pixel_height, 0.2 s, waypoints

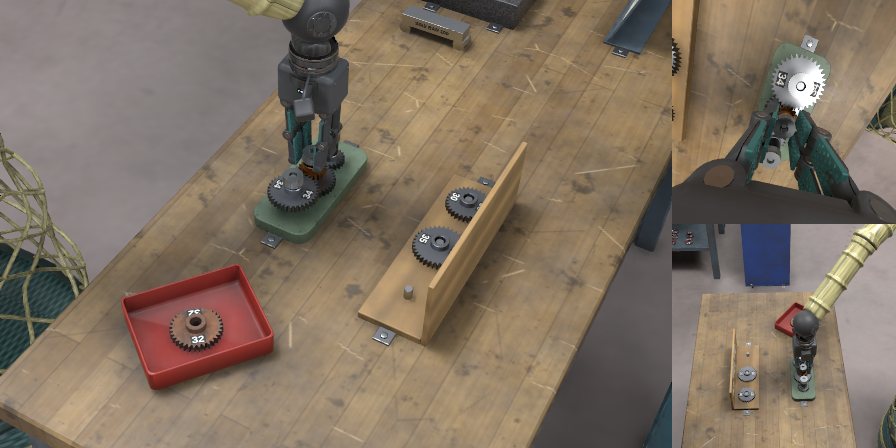R -11 956 1069, 0 100 -1, -90 0 43, 24. Base. Camera 1042, 2 72 69, 100 -2 0

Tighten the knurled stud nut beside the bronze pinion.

R311146087500500500490 B500500500
